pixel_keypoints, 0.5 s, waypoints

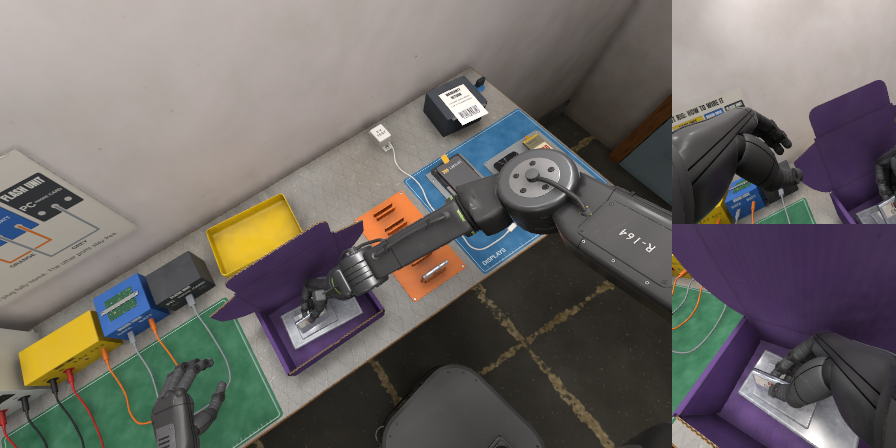R -55 193 735, -24 89 40, -53 -46 71, 3, tips 13 29 105, 21 44 105, 3 45 105, -10 44 102, -22 42 92. L -183 227 514, 20 -25 95, 51 85 11, 27, tips 13 -20 105, 18 -59 106, 3 -59 105, -10 -60 102, -23 -62 92. Base. Camera 808, -11 -40 -91

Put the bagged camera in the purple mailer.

R486563502475637505472629499t502519493i496490496m501496498r500498499l500498499 L321830500386747500367706499t500500500i500500500m500500501l500500500 B500500500
